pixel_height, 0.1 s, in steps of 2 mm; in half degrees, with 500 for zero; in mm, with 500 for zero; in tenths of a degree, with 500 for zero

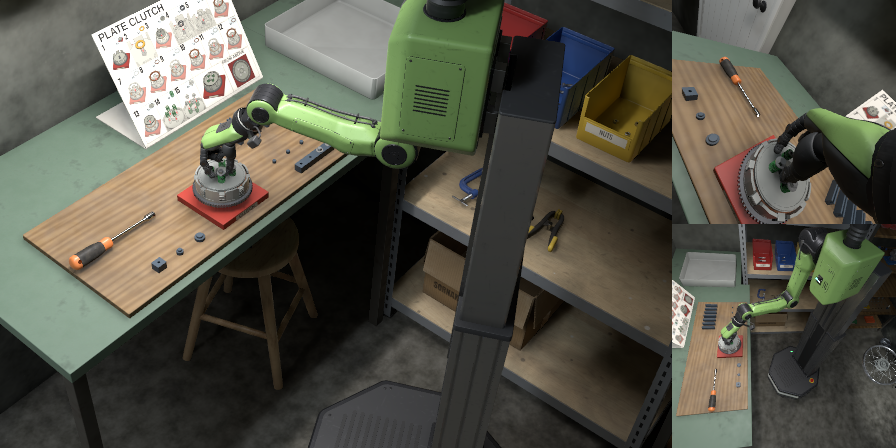R -207 1345 1582, 1 100 4, -98 0 22, 7, tips 2 32 126, 27 63 125, 7 45 76, -10 41 68. Base. Camera 2317, 3 69 73, 100 -4 0

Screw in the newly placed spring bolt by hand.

R220169486500500500493t500508499i499493499m500500499r500500500 B500500500
